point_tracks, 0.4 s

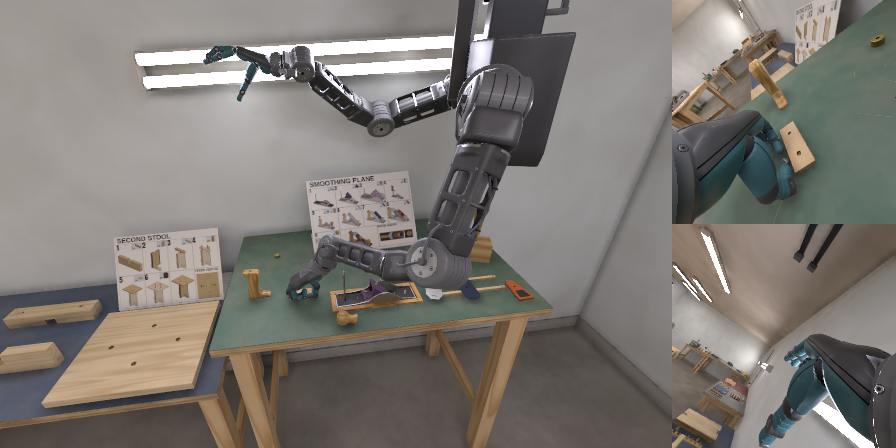R -311 -402 849, -78 59 20, -61 -66 -44, 96, tips 15 -12 123, 21 106 124, 4 106 125, -13 107 122. L -103 247 993, 5 88 47, 99 -9 7, 10, tips 17 -30 107, 18 -65 108, 6 -44 74, -10 -40 66. Base. Camera 680, -5 -88 -47
0: (254.8, 48.3, 0.825)
1: (238.9, 96.1, 0.874)
2: (206.8, 59.9, 0.824)
3: (0.015, -0.012, 0.123)
4: (0.021, 0.106, 0.124)
5: (0.004, 0.106, 0.125)
6: (-0.013, 0.107, 0.122)
10: (299.6, 268.8, 0.937)
11: (307.8, 298.2, 0.994)
12: (298.7, 299.1, 0.992)
13: (0.017, -0.030, 0.107)
14: (0.018, -0.065, 0.108)
15: (0.006, -0.044, 0.074)
16: (-0.010, -0.040, 0.066)
base: (0.000, 0.000, 0.000)

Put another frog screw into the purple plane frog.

10: (299.5, 268.8, 0.937)
11: (306.5, 298.3, 0.994)
12: (300.0, 299.0, 0.992)
13: (0.017, -0.035, 0.107)
14: (0.019, -0.057, 0.108)
